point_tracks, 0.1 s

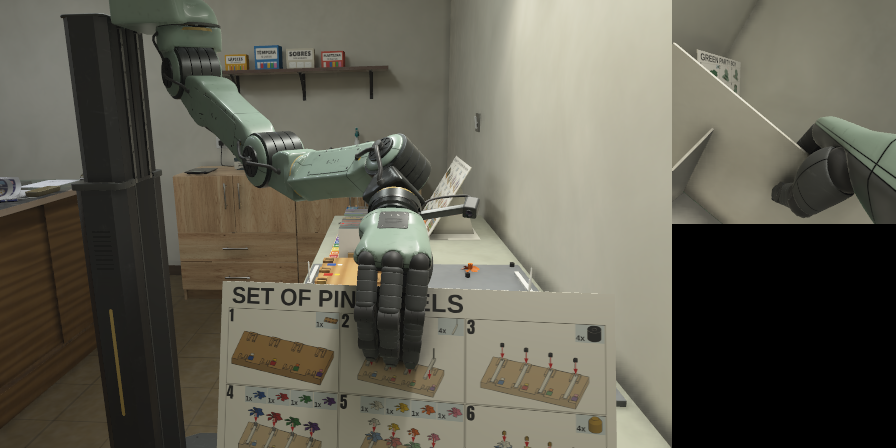R 74 134 571, -3 99 -12, -17 -13 -98, 0, tips 19 48 148, 26 65 150, 5 64 150, -16 63 145. Base. Camera 498, -2 -97 -22
0: (406.4, 237.0, 0.586)
1: (404.8, 347.4, 0.581)
2: (404.0, 349.3, 0.561)
3: (0.019, 0.048, 0.148)
4: (0.026, 0.065, 0.150)
5: (0.005, 0.064, 0.150)
6: (-0.016, 0.063, 0.145)
base: (0.000, 0.000, 0.000)

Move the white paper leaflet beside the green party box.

0: (406.0, 242.1, 0.589)
1: (404.5, 351.9, 0.584)
2: (403.7, 353.9, 0.564)
3: (0.021, 0.068, 0.140)
4: (0.026, 0.049, 0.144)
5: (0.005, 0.060, 0.148)
6: (-0.016, 0.062, 0.145)
